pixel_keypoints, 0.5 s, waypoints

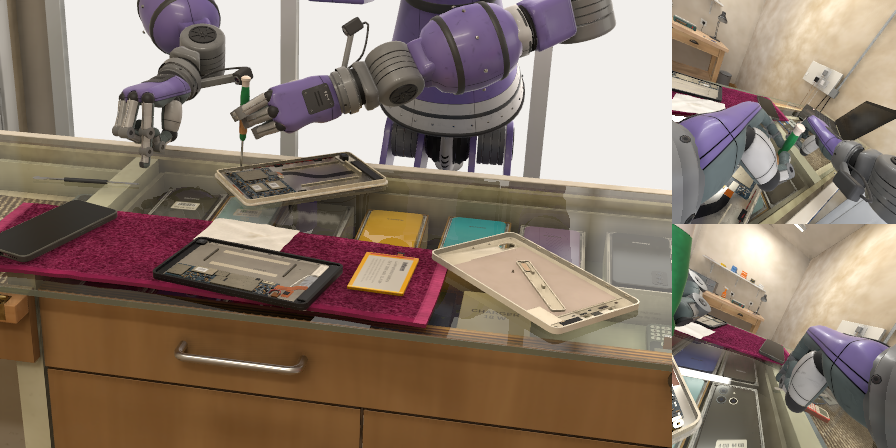R -262 -88 1478, -16 97 -19, -44 -24 -86, 0, tips 21 44 80, 18 46 124, 6 43 74, -10 40 66. L -134 -150 1506, -82 22 52, 47 -26 85, 2, tips 18 -34 106, 18 -58 108, 6 -44 65, -10 -42 58. Camera 538, 2 -92 -39

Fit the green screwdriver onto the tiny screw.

R325279500t500500501i500501501m500500500r500500500 L474306502408341500401344503t500497498i501504498m500500499r500500500
